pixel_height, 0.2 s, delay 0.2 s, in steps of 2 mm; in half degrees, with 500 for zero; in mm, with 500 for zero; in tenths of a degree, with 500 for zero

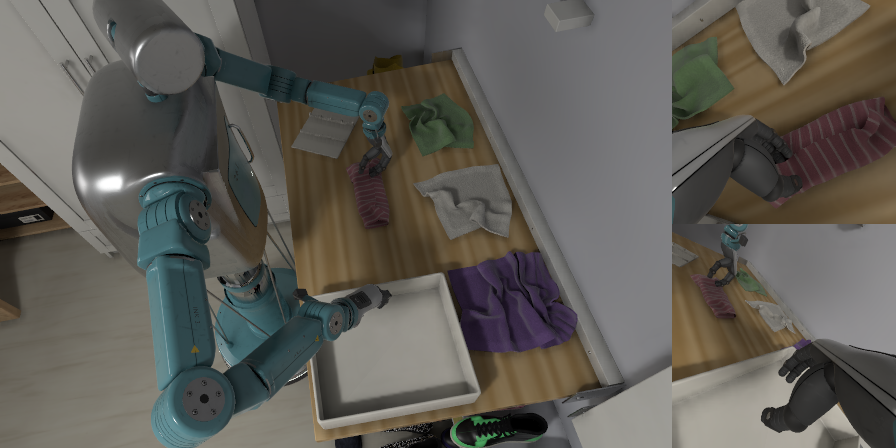R -37 978 395, -1 99 10, 82 -5 58, 50, tips 15 14 124, 21 79 125, 4 80 125. L -19 1088 885, -57 77 -29, -71 -64 -28, 28, tips 15 -25 124, 21 -68 125, 4 -68 125. Base. Camera 1915, -9 84 54, 99 11 0

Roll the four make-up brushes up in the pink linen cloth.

R364309468500500500501t500500500i500501500m500500500 L365168413500515500499t500500500i500500500m500500500 B500500500
